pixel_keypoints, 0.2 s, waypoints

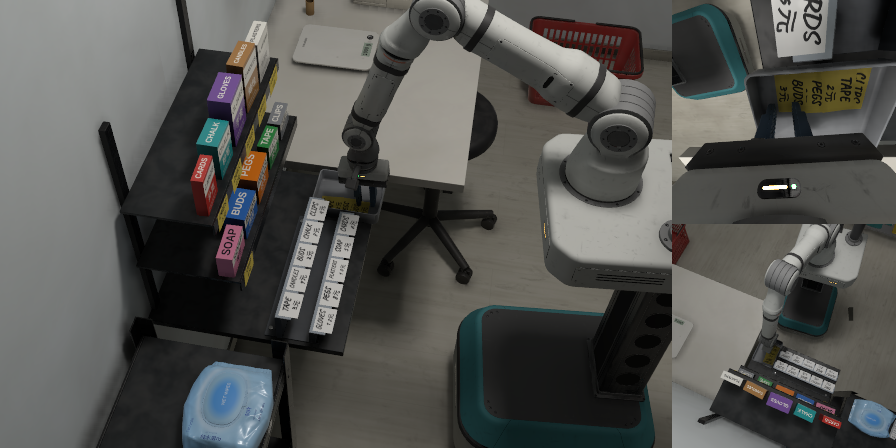R 71 -56 1951, 8 65 75, -98 -11 20, 22. Camera 1446, 0 -65 -76

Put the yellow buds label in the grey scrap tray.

R528410499537464500522462499
